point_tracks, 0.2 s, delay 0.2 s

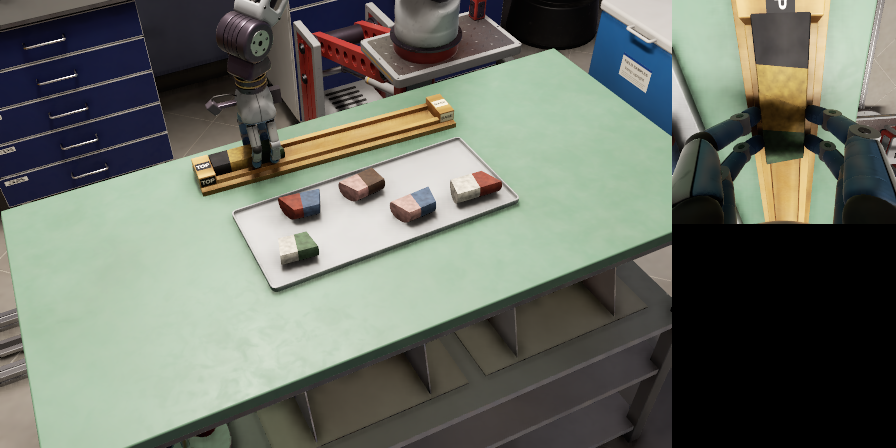R -151 -149 1482, 4 72 69, -36 -63 69, 45, tips 18 -31 146, 18 30 146, -18 30 146, -18 -31 147. Camera 945, -4 -73 -69
0: (252.6, 98.3, 1.400)
1: (264.5, 157.8, 1.460)
2: (255.2, 139.6, 1.505)
3: (0.018, -0.031, 0.146)
4: (0.018, 0.030, 0.146)
5: (-0.018, 0.030, 0.146)
6: (-0.018, -0.031, 0.147)

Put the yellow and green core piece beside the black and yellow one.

0: (252.4, 97.0, 1.398)
1: (265.8, 159.4, 1.452)
2: (253.7, 136.0, 1.509)
3: (0.018, -0.041, 0.146)
4: (0.018, 0.041, 0.146)
5: (-0.018, 0.042, 0.146)
6: (-0.018, -0.042, 0.146)
